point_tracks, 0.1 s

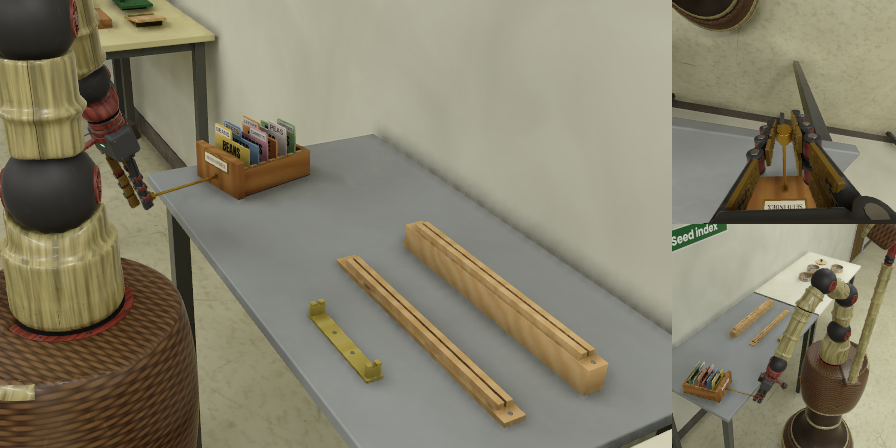R -396 -54 1621, 20 74 65, -69 -36 62, 21. Base. Camera 775, 4 -88 -48
0: (118.7, 149.6, 1.544)
1: (145.9, 199.9, 1.609)
2: (135.2, 193.1, 1.634)
base: (0.000, 0.000, 0.000)

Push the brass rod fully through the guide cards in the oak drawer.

0: (121.2, 149.4, 1.546)
1: (145.2, 198.1, 1.617)
2: (139.8, 194.7, 1.630)
